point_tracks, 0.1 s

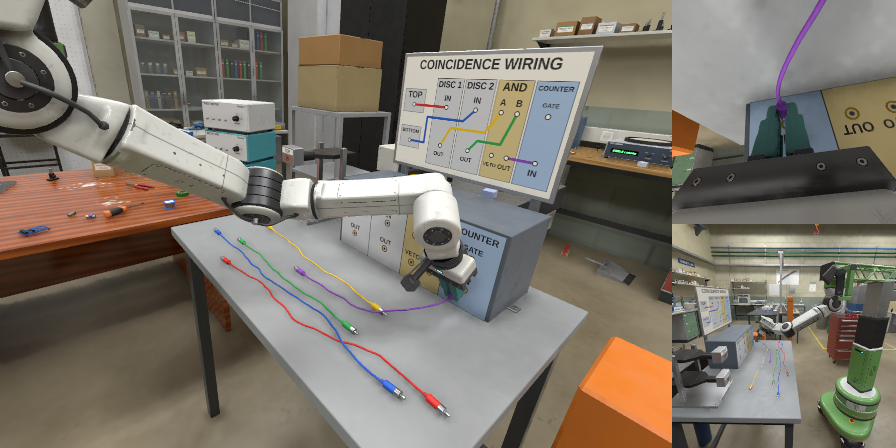R 252 143 712, 37 66 65, -64 -33 69, 11. Base. Camera 457, 5 -92 -39
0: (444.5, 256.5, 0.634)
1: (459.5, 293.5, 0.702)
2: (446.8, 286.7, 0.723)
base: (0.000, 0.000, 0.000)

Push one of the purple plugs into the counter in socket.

0: (448.4, 255.0, 0.643)
1: (460.8, 290.4, 0.715)
2: (452.6, 286.0, 0.729)
